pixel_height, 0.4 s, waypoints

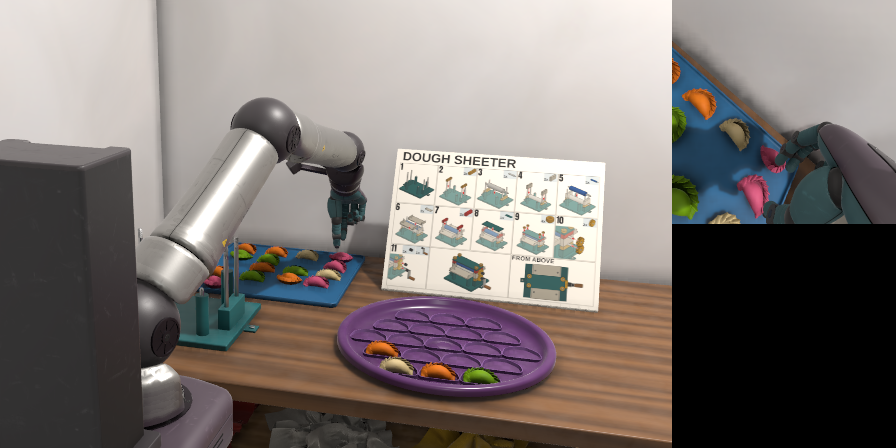R 19 471 1511, -1 100 -1, 10 1 100, 40, tips 15 19 125, 24 74 125, 6 75 125, -10 40 66, -21 39 59. Base. Camera 547, 1 28 96, 100 -3 0

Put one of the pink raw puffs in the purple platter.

R342240051501498500501t500499500i500500500m500499500r500500500l499500500 B500501500
